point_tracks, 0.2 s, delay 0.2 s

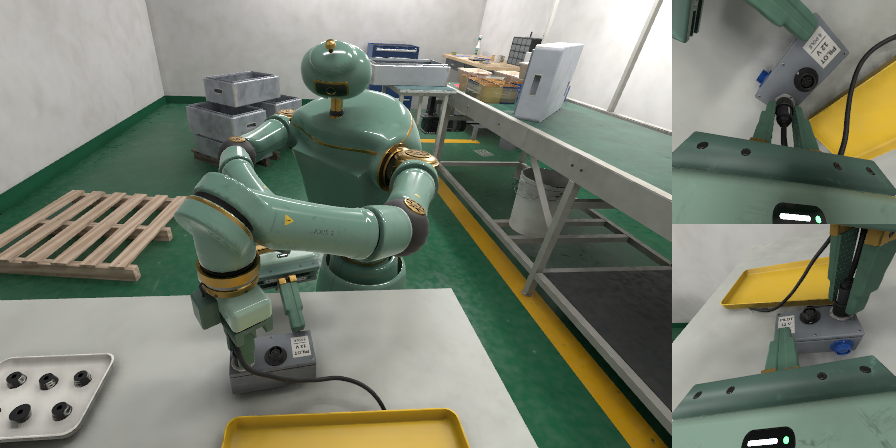R -60 151 534, 30 80 -53, -94 15 -31, 0. L -130 170 470, -5 86 51, 62 43 -66, 24. Camera 466, 4 -86 -52
0: (279.1, 255.0, 0.597)
1: (302.2, 319.3, 0.537)
2: (289.6, 322.3, 0.530)
10: (230.4, 279.6, 0.409)
11: (246.7, 359.0, 0.456)
12: (232.7, 337.5, 0.485)

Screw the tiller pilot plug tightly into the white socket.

0: (279.4, 257.7, 0.598)
1: (302.3, 322.5, 0.540)
2: (289.7, 325.6, 0.533)
10: (231.1, 281.5, 0.409)
11: (245.5, 358.9, 0.458)
12: (235.1, 340.8, 0.482)
